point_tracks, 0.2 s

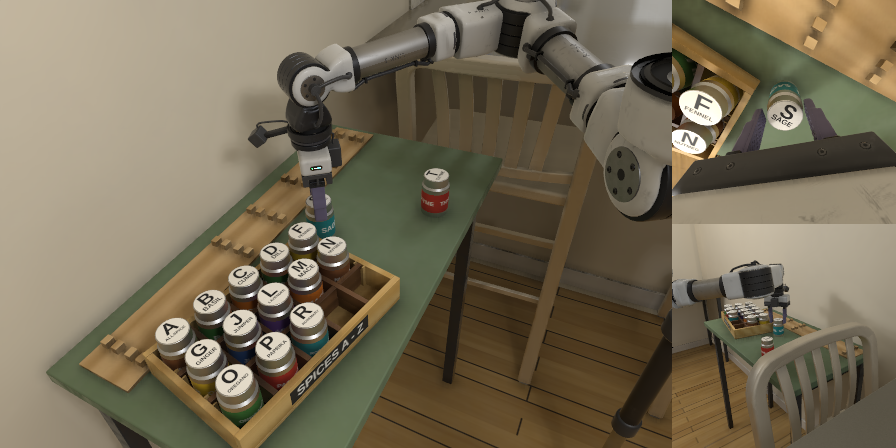R -31 -37 869, 7 78 63, -15 -61 78, 54. Base. Camera 585, -7 -78 -62
0: (310.3, 141.3, 0.793)
1: (320.0, 214.8, 0.840)
2: (314.8, 189.9, 0.898)
base: (0.000, 0.000, 0.000)

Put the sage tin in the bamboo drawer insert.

0: (310.4, 141.1, 0.793)
1: (319.3, 211.1, 0.848)
2: (315.5, 193.0, 0.890)
